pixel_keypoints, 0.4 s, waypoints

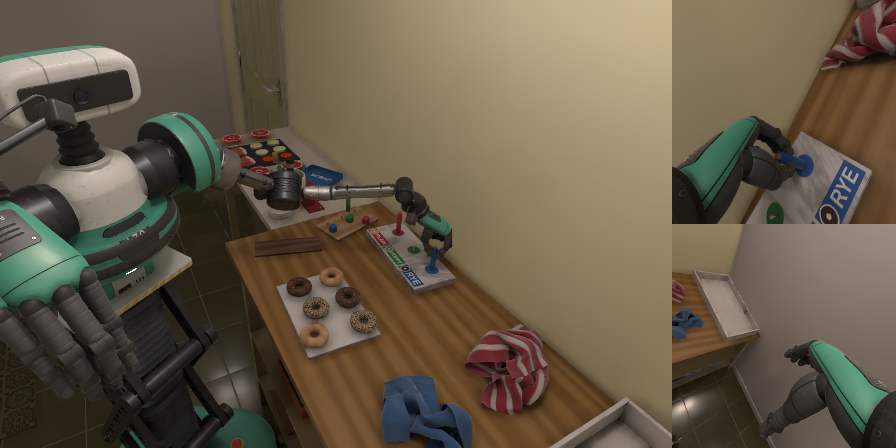R -233 105 391, 0 84 55, 85 29 -44, 96, tips 15 -12 123, 21 106 124, 4 106 125, -13 107 122, -28 104 102. L 287 84 1240, 0 82 57, -99 -7 9, 7, tips 16 -35 124, 24 -57 125, 7 -58 124, -10 -40 60, -21 -40 54. Base. Camera 841, 0 -83 -55

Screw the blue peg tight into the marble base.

R196509498 L602491500594540502600543496t501482493i497508497m500508496r500498497l500498497 B500500500
